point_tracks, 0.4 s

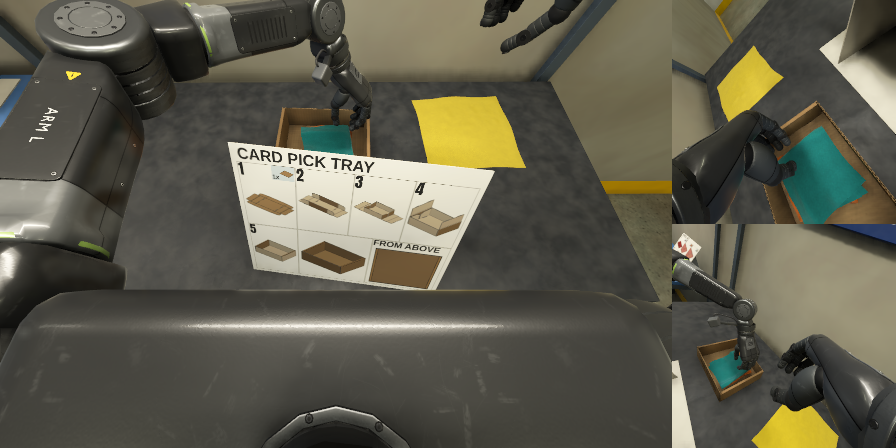R 226 -266 329, -35 28 89, -47 -88 9, 29, tips 15 25 125, 21 69 126, 4 69 125, -13 70 121, -27 72 109. L 23 -250 599, -24 36 90, -97 -13 -21, 24, tips 15 -27 124, 21 -66 126, 4 -67 125, -13 -67 121, -27 -69 110. Base. Head 0 66. Camera 574, 0 -39 -92
0: (627.4, -104.4, 0.222)
1: (511.4, 41.9, 0.327)
2: (492.0, 13.0, 0.332)
3: (0.015, 0.025, 0.125)
4: (0.021, 0.069, 0.126)
5: (0.004, 0.069, 0.125)
6: (-0.013, 0.070, 0.121)
7: (-0.027, 0.072, 0.109)
10: (360.6, 78.0, 0.492)
11: (335.5, 119.7, 0.595)
12: (352.7, 123.7, 0.604)
13: (0.015, -0.027, 0.124)
14: (0.021, -0.066, 0.126)
15: (0.004, -0.067, 0.125)
16: (-0.013, -0.067, 0.121)
17: (-0.027, -0.069, 0.110)
base: (0.000, 0.000, 0.000)
head: (0.001, 1.152)

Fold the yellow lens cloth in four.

0: (627.7, -104.2, 0.222)
1: (511.5, 42.0, 0.327)
2: (492.0, 13.1, 0.332)
5: (0.004, 0.070, 0.126)
6: (-0.013, 0.069, 0.121)
10: (355.6, 62.4, 0.458)
11: (330.1, 111.2, 0.561)
12: (352.8, 114.8, 0.571)
13: (0.015, -0.022, 0.124)
14: (0.021, -0.071, 0.126)
15: (0.004, -0.072, 0.125)
16: (-0.013, -0.072, 0.121)
17: (-0.027, -0.074, 0.110)
